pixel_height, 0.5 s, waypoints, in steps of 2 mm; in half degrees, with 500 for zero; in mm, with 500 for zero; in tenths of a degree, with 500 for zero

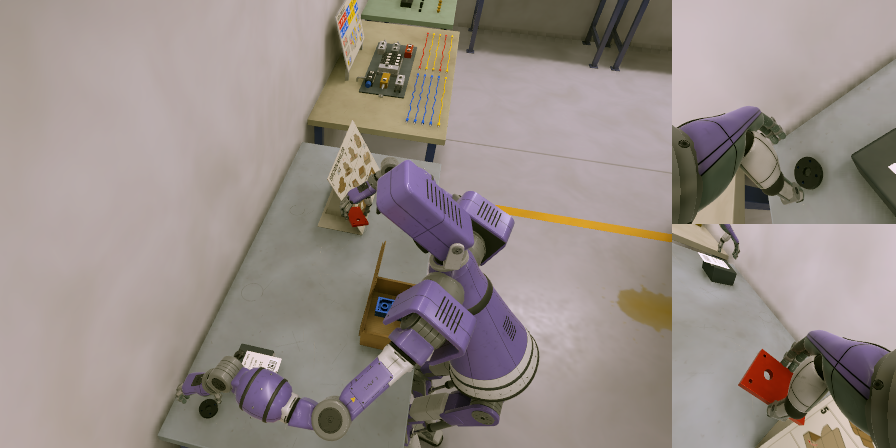R 99 1244 1299, -9 100 -2, -96 -9 -27, 58, tips 15 9 124, 22 82 125, 5 83 126, -12 79 121. L -355 1333 630, -1 100 -3, 97 0 -24, 77, tips 14 -1 124, 21 -93 126, 4 -93 126, -13 -93 121. Base. Camera 2202, 1 71 71, 100 -2 0

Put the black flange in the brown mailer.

R355214480500500500485t504541490i498475495m500484496r501496499 L207407397500500500501t500500500i500500500m500500500r500500500
